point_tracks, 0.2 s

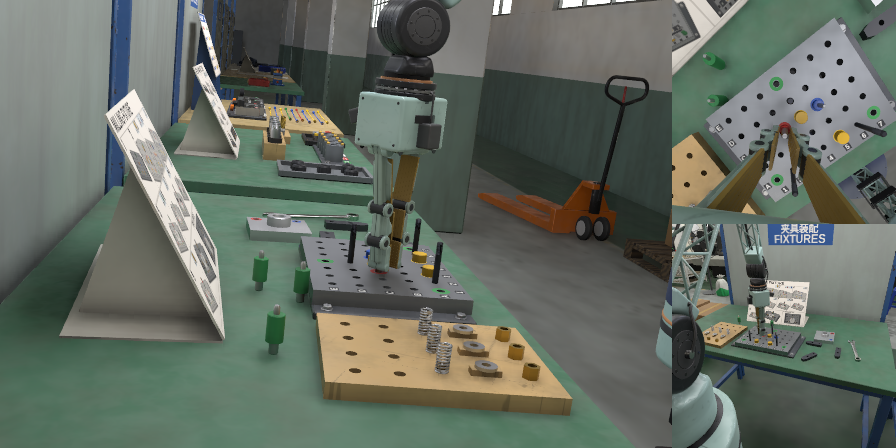R 77 44 1215, -10 97 21, 63 -10 77, 19. Camera 351, 10 -97 -22
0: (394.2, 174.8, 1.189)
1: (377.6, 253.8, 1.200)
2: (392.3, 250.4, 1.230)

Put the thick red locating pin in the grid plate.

0: (393.9, 178.1, 1.190)
1: (377.9, 256.8, 1.202)
2: (391.4, 253.7, 1.230)
